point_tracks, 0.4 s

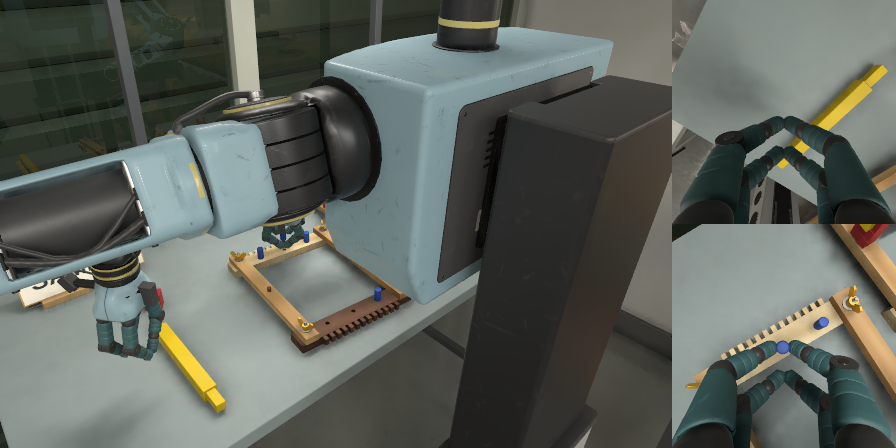R -116 28 1091, -4 57 82, 100 -5 8, 9, tips 18 -14 130, 19 12 131, -19 7 130, -19 -6 130. L -296 184 740, 0 86 51, 17 -50 85, 0, tips 19 6 131, 19 -7 131, -19 -7 130, -19 6 130. Base. Camera 641, 1 -86 -50
0: (279.5, 202.9, 0.993)
1: (275.7, 236.1, 1.090)
2: (289.1, 235.4, 1.092)
3: (0.018, -0.014, 0.130)
4: (0.019, 0.012, 0.131)
5: (-0.019, 0.007, 0.130)
6: (-0.019, -0.006, 0.130)
10: (119.3, 282.1, 0.679)
11: (140.1, 341.7, 0.749)
12: (133.3, 351.2, 0.732)
13: (0.019, 0.006, 0.131)
14: (0.019, -0.007, 0.131)
15: (-0.019, -0.007, 0.130)
16: (-0.019, 0.006, 0.130)
base: (0.000, 0.000, 0.000)

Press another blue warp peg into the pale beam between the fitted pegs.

0: (280.4, 205.6, 0.998)
1: (278.3, 238.8, 1.095)
2: (287.4, 238.4, 1.096)
3: (0.018, -0.010, 0.129)
4: (0.019, 0.003, 0.127)
5: (-0.019, 0.000, 0.127)
6: (-0.019, 0.001, 0.128)
10: (119.5, 282.1, 0.679)
11: (140.3, 341.7, 0.748)
12: (133.4, 351.3, 0.731)
13: (0.019, 0.004, 0.129)
14: (0.019, -0.003, 0.129)
15: (-0.019, -0.004, 0.129)
16: (-0.019, 0.003, 0.129)
